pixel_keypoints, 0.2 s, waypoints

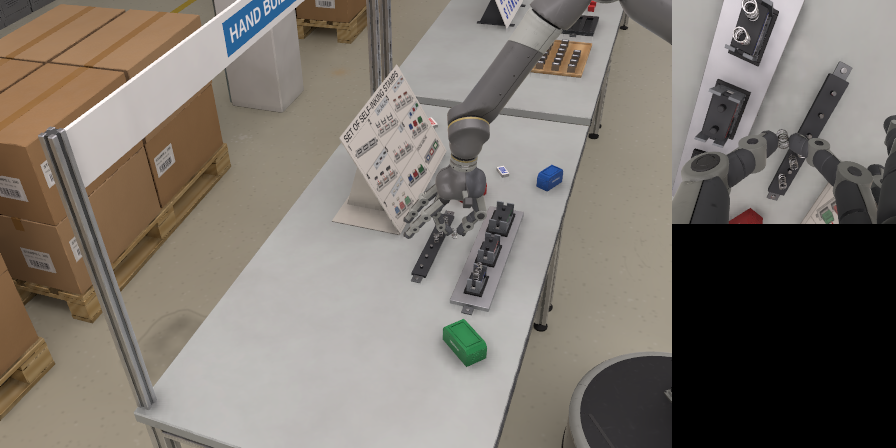R 282 7 1734, -1 79 61, -100 -2 2, 9, tips 0 -18 176, 30 110 168, 0 15 178, -30 108 169. Base. Camera 2028, -7 -79 -60

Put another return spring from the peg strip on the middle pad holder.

R645444488643507488635507488t500504499i500498501m500493497r500497502 B500500500
